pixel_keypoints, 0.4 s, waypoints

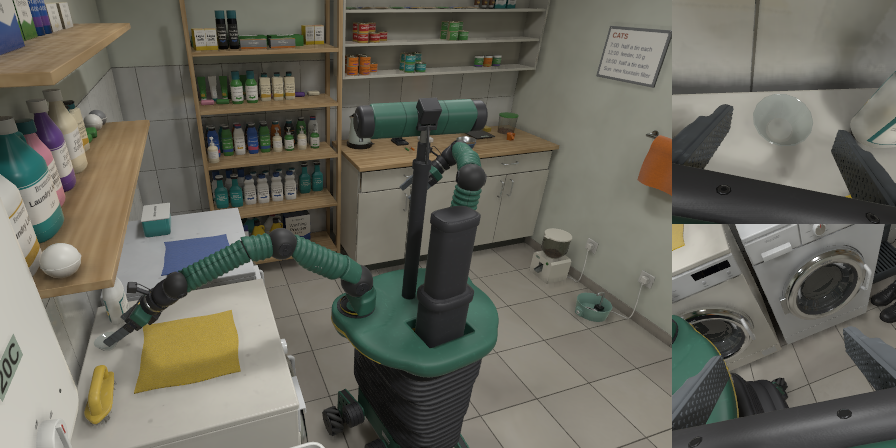R 289 -129 1743, -75 63 19, -14 -43 89, 110. L -647 311 1278, -78 54 31, 2 -48 88, 95. Base. Camera 1806, 1 -88 -47

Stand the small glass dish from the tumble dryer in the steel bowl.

R593422500575460500565443500 L303629505285638504268678504 B500500500
